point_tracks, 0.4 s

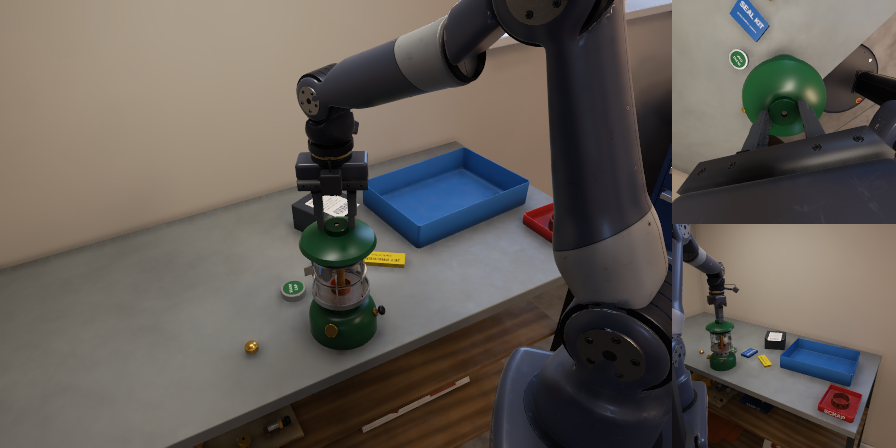R 1 -5 814, 6 82 57, 100 -1 -9, 41. Base. Camera 710, -6 -82 -57
0: (330.8, 156.6, 0.745)
1: (317.4, 220.2, 0.817)
2: (353.4, 219.9, 0.811)
base: (0.000, 0.000, 0.000)

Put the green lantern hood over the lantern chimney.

0: (330.1, 157.6, 0.747)
1: (318.8, 221.0, 0.818)
2: (350.3, 220.8, 0.813)
